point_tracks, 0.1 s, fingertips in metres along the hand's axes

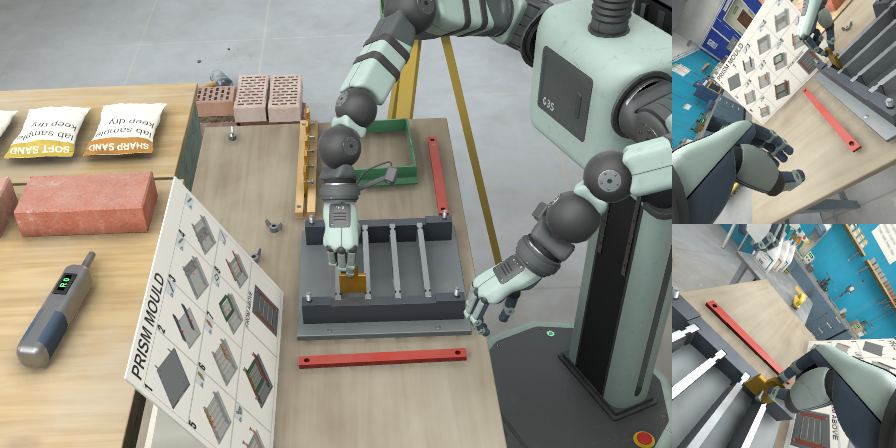R 23 75 1441, 6 80 60, -7 61 -79, 0, tips 13 32 104, 14 45 105, 5 38 53, -8 37 47. L 228 136 1279, 4 78 62, 98 -17 14, 22, tips 13 -22 105, 17 -57 105, 3 -56 105, -11 -57 102. Base. Camera 1065, -5 -78 -63
0: (344.9, 210.1, 1.369)
1: (349.5, 265.0, 1.449)
2: (348.8, 272.9, 1.433)
3 thumb: (0.013, 0.032, 0.104)
4 index: (0.014, 0.045, 0.105)
5 middle: (0.005, 0.038, 0.053)
6 ring: (-0.008, 0.037, 0.047)
10: (497.3, 254.1, 1.204)
11: (504.7, 313.9, 1.282)
12: (477.5, 319.1, 1.276)
13 thumb: (0.013, -0.022, 0.105)
14 index: (0.017, -0.057, 0.105)
15 middle: (0.003, -0.056, 0.105)
16 ring: (-0.011, -0.057, 0.102)
base: (0.000, 0.000, 0.000)

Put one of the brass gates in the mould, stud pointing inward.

0: (345.4, 210.1, 1.368)
1: (349.3, 264.7, 1.449)
2: (348.8, 272.8, 1.433)
3 thumb: (0.015, 0.041, 0.101)
4 index: (0.015, 0.035, 0.101)
6 ring: (-0.008, 0.036, 0.047)
10: (497.3, 254.2, 1.204)
11: (504.6, 314.0, 1.282)
12: (477.6, 319.2, 1.276)
13 thumb: (0.012, -0.022, 0.105)
